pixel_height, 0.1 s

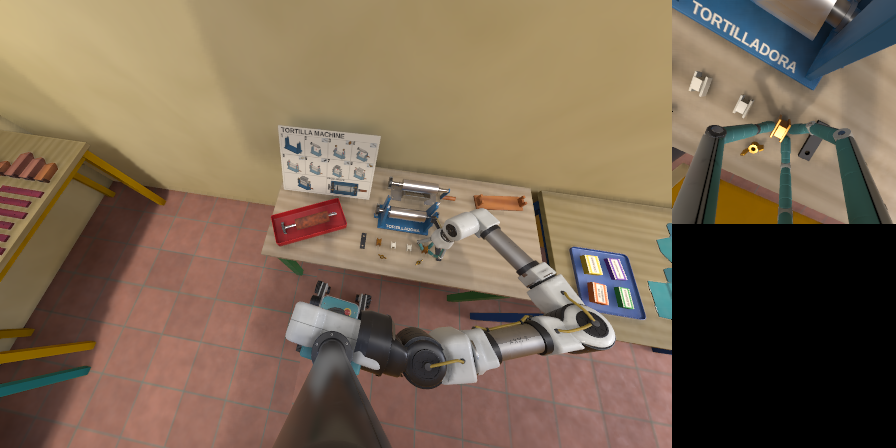R 406 987 258, 0 100 0, 98 0 -18, 17, tips 0 -21 199, 11 8 198, -8 8 198. Base. Camera 1019, -1 93 36, 100 1 0

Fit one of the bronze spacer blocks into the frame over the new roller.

R426248033500500500485t500508498i499495499m503492498 B500500500
